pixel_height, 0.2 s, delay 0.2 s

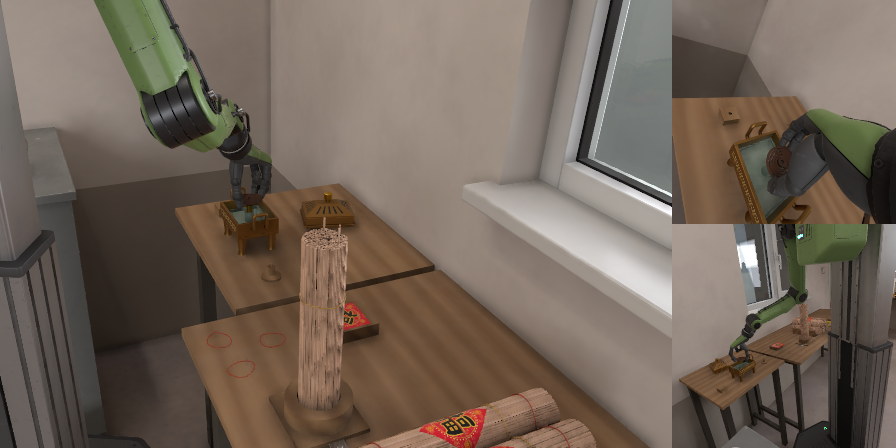R -159 586 1279, 1 100 -2, 48 1 88, 49, tips 15 14 125, 24 78 125, 6 78 125, -10 41 58. Base. Camera 691, 2 45 89, 100 -4 0

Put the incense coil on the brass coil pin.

R248200095500499500485t500508499i500497500m500496499r500500500 B500500500
